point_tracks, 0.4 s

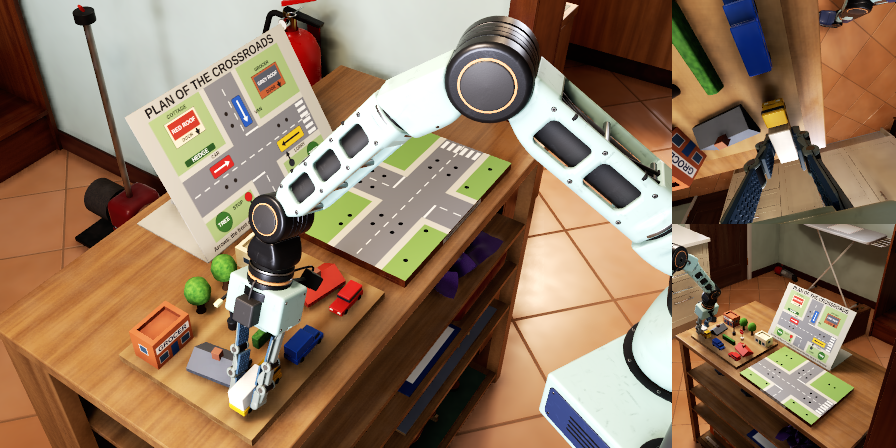R -128 241 1130, -20 90 38, 82 37 -44, 29. Camera 985, -2 -75 -66
0: (261.3, 316.5, 1.084)
1: (235.5, 378.7, 1.141)
2: (260.9, 393.9, 1.119)

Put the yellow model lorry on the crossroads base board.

0: (260.8, 314.9, 1.082)
1: (242.4, 381.7, 1.132)
2: (252.9, 388.0, 1.123)
